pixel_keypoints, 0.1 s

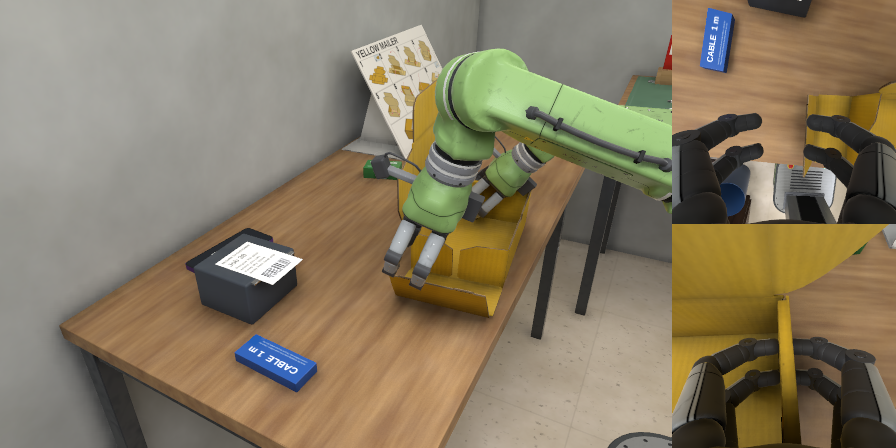R 265 -40 1052, -52 51 68, 47 -49 73, 5, tips 19 -10 128, 18 11 129, -18 10 129, -18 -11 128. L 101 53 691, -20 75 63, 42 -51 75, 44, tips 19 30 131, 18 -30 131, -18 -30 131, -18 30 130. Base. Camera 512, -5 -87 -48

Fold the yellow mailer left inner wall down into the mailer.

R673425503628478505630471501t499509494i499484490m499485491r499514491 L621433549603516549586563534t500511511i500490512m500490512r500510512 B500500500
